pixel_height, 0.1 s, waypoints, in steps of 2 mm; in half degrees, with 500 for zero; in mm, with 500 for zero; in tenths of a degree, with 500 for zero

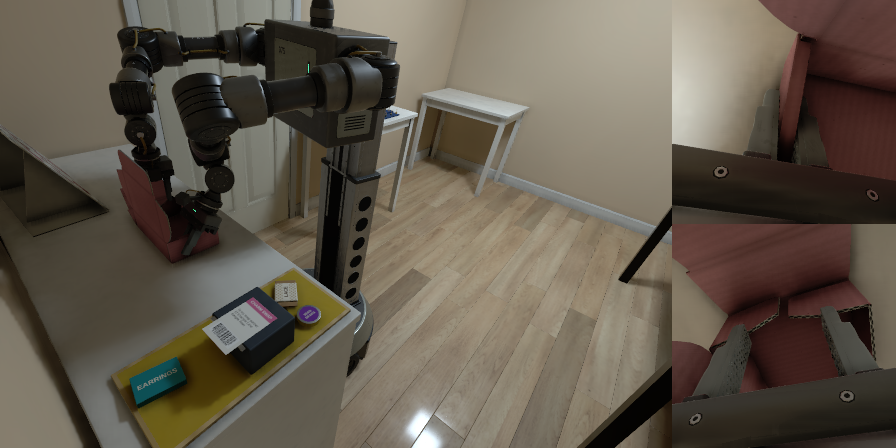R -481 535 866, -1 100 -1, 75 1 66, 59. L -346 579 702, -40 81 -43, -72 1 69, 10. Base. Camera 1407, 5 55 83, 100 -9 0

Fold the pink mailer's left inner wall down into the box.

R156201432500499500501 L184253405500502501498 B500500499
